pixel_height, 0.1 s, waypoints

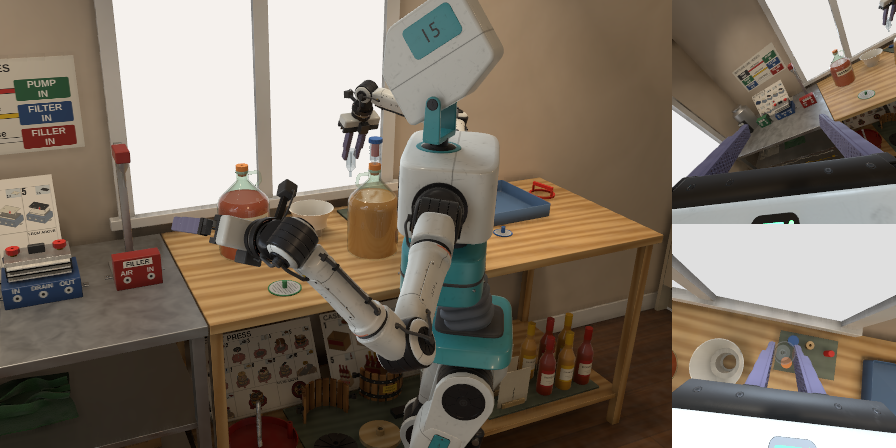R 56 712 2354, -17 92 36, 90 0 45, 33. L -212 498 1170, -59 27 77, 79 41 46, 128. Base. Camera 950, 0 38 92, 100 -1 0

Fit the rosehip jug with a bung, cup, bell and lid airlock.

R341151260499490500488 L213231451 B500500500
